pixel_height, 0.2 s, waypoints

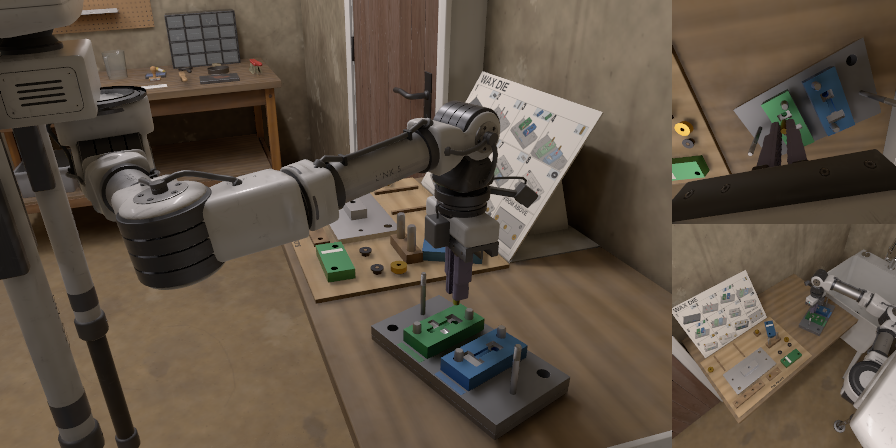R 148 419 653, 0 100 0, 31 0 -95, 9. Base. Camera 519, -2 43 90, 100 5 0

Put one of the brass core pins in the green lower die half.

R455301076500500500491 B500500500
